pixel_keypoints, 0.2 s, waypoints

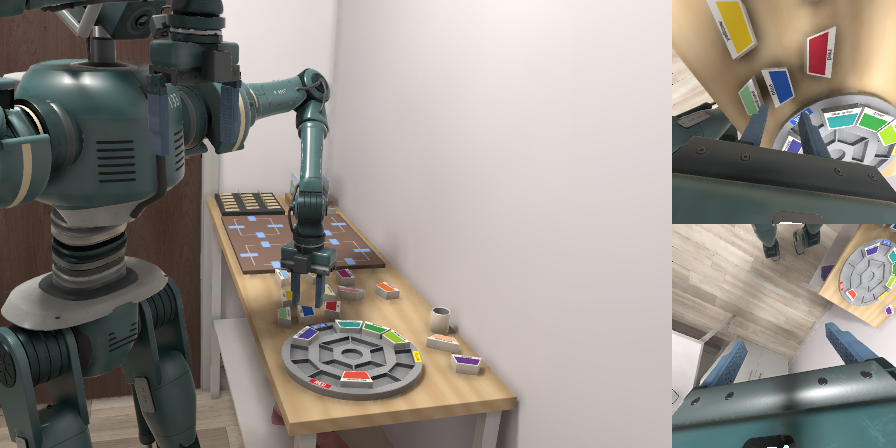R -179 -109 857, -7 95 32, 55 -23 81, 110. L -62 164 1452, -4 95 31, 94 14 -32, 42. Base. Camera 683, 7 -95 -32

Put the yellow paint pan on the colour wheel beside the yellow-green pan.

R360228500 L464522532474598536450594526 B500500500
